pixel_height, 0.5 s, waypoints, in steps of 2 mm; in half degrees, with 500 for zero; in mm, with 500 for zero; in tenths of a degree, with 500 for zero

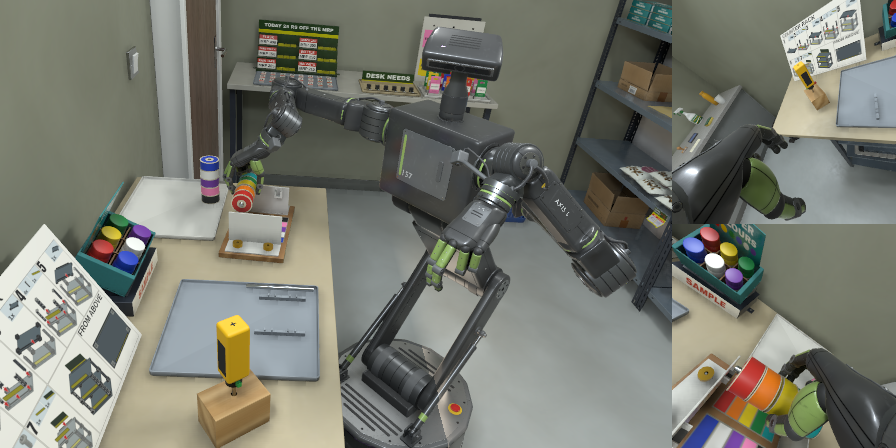R -188 668 1304, 0 100 -2, -100 1 1, 48, tips 15 12 124, 24 76 126, 7 76 125, -10 43 56, -22 42 51. L 252 529 774, -1 100 0, 72 1 69, 74, tips 15 -2 124, 24 -91 125, 7 -91 125, -10 -40 66, -21 -39 59. Base. Camera 1652, 5 50 86, 100 -9 0

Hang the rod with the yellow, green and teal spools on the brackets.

R244192486504500500486t501526495i499487498m499487496r500499501l500500500 L450272561500500500501t500500500i500500500m500499500r500500500l500500501 B500500500
